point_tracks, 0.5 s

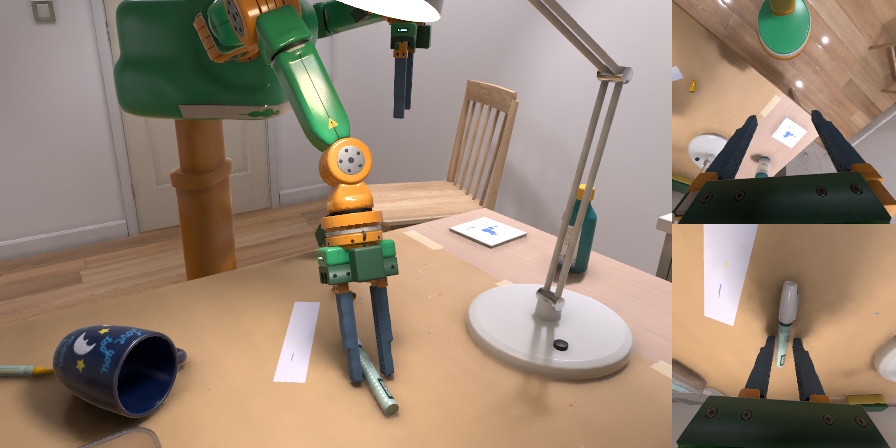R 39 159 585, 13 99 -1, 95 -12 30, 26. L 117 -206 920, 0 93 38, 25 -37 90, 80. Camera 381, 0 -93 -37
0: (356.0, 258.7, 0.587)
1: (350.4, 369.5, 0.578)
2: (388.4, 361.5, 0.592)
10: (404.8, 33.0, 0.875)
11: (405.2, 101.1, 0.965)
12: (397.6, 110.6, 0.875)

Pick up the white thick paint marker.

0: (355.4, 258.1, 0.588)
1: (360.6, 366.5, 0.583)
2: (377.2, 363.0, 0.589)
10: (404.7, 32.9, 0.876)
11: (405.1, 101.1, 0.966)
12: (397.6, 110.4, 0.876)
